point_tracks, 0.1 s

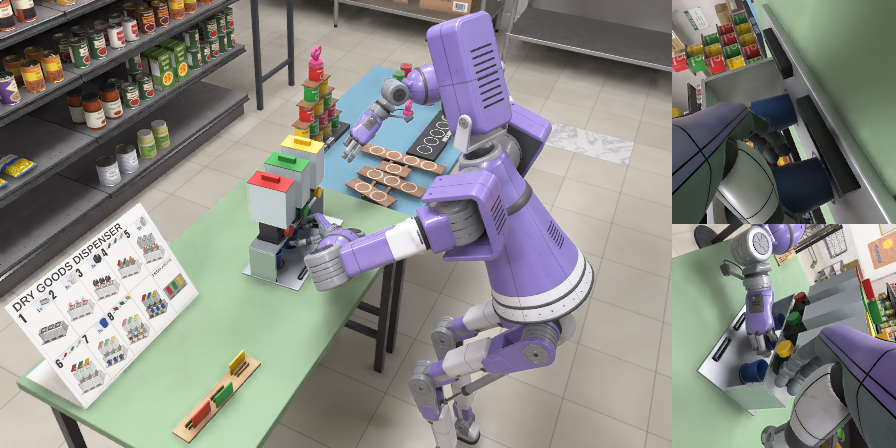R 51 -218 1909, -43 54 73, -48 54 -69, 41, tips 15 19 124, 24 74 125, 6 75 125, -10 40 66. L -121 29 1863, -94 17 29, -12 63 -76, 66, tips 15 -5 125, 24 -85 125, 7 -86 125, -10 -41 60. Base. Camera 1248, 3 -78 -63
0: (370.1, 126.4, 1.822)
1: (356.2, 147.3, 1.930)
2: (347.0, 156.5, 1.888)
3: (0.015, 0.019, 0.124)
4: (0.024, 0.074, 0.125)
5: (0.006, 0.075, 0.125)
6: (-0.010, 0.040, 0.066)
10: (332.2, 226.2, 1.828)
11: (291.9, 242.3, 1.830)
12: (296.8, 223.8, 1.896)
13: (0.015, -0.005, 0.125)
14: (0.024, -0.085, 0.125)
15: (0.007, -0.086, 0.125)
16: (-0.010, -0.041, 0.060)
base: (0.000, 0.000, 0.000)

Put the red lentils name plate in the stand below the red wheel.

0: (378.0, 143.0, 1.831)
1: (358.7, 164.3, 1.928)
2: (354.4, 174.1, 1.886)
3: (0.015, 0.021, 0.124)
4: (0.024, 0.071, 0.125)
5: (0.006, 0.071, 0.125)
6: (-0.010, 0.040, 0.065)
10: (342.2, 226.2, 1.821)
11: (301.9, 243.3, 1.823)
12: (306.5, 224.0, 1.891)
14: (0.024, -0.088, 0.125)
15: (0.007, -0.088, 0.125)
16: (-0.010, -0.040, 0.065)
